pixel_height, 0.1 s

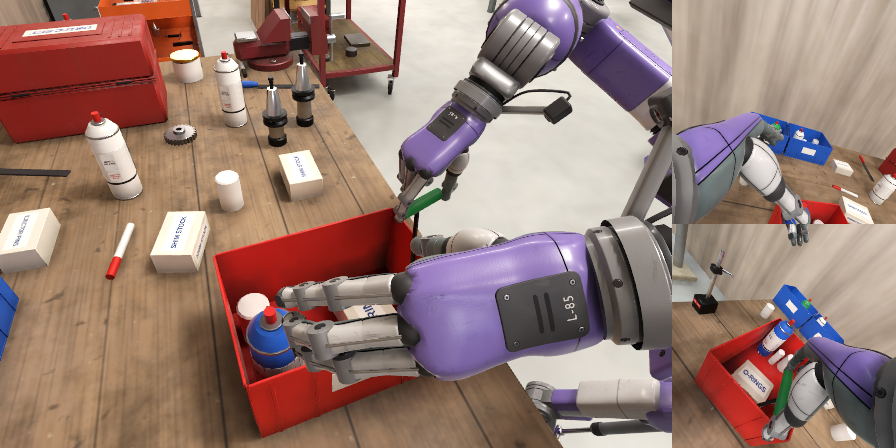R 120 378 448, -9 99 7, -82 -4 -57, 53, tips 14 -2 125, 15 86 126, 6 45 63, -10 43 56. L 21 226 192, -53 58 61, 80 13 58, 96, tips 15 12 123, 21 -106 124, 4 -106 125, -13 -107 122. Camera 601, 0 68 73, 100 0 0

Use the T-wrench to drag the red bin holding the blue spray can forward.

R439194224501500498485t501530501i503466494m500499501r500500501 L365272375500500500500
